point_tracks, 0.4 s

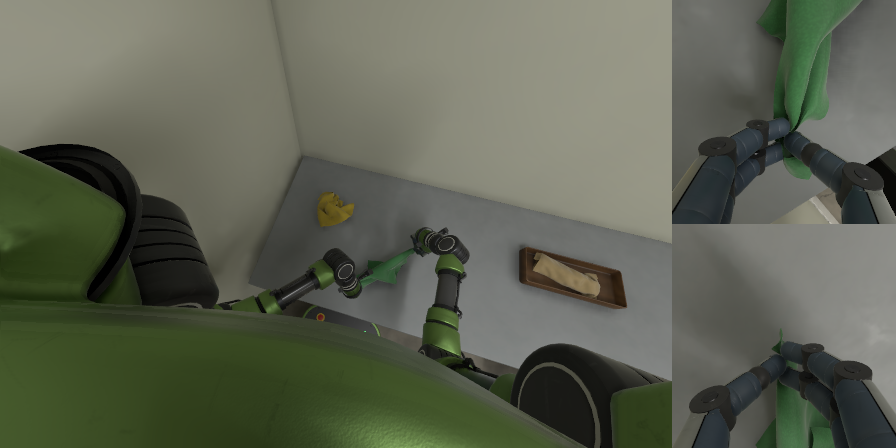R 321 90 969, 4 30 95, 52 81 -28, 0, tips 0 -7 146, 12 6 148, -12 2 146. L 53 218 911, 6 18 98, 45 87 -19, 0, tips 0 9 145, 12 -4 147, -12 -4 146. Base. Head 18 66. Camera 1804, 0 -41 -91
0: (426.0, 238.6, 0.855)
1: (415.0, 243.8, 0.972)
2: (418.1, 248.0, 0.967)
3: (0.000, -0.007, 0.146)
4: (0.012, 0.006, 0.148)
5: (-0.012, 0.002, 0.146)
10: (349.1, 283.9, 0.793)
11: (350.6, 284.3, 0.909)
12: (348.2, 279.4, 0.913)
13: (0.000, 0.009, 0.145)
14: (0.012, -0.004, 0.147)
15: (-0.012, -0.004, 0.146)
base: (0.000, 0.000, 0.000)
head: (0.310, 1.145)

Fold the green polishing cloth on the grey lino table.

0: (428.6, 248.9, 0.872)
1: (417.5, 253.2, 0.989)
2: (420.6, 257.5, 0.983)
3: (0.000, 0.002, 0.142)
4: (0.012, -0.003, 0.144)
5: (-0.012, -0.002, 0.144)
10: (354.0, 293.4, 0.811)
11: (354.5, 294.1, 0.925)
12: (352.0, 289.2, 0.930)
13: (0.000, 0.001, 0.142)
14: (0.012, 0.004, 0.144)
15: (-0.012, 0.002, 0.144)
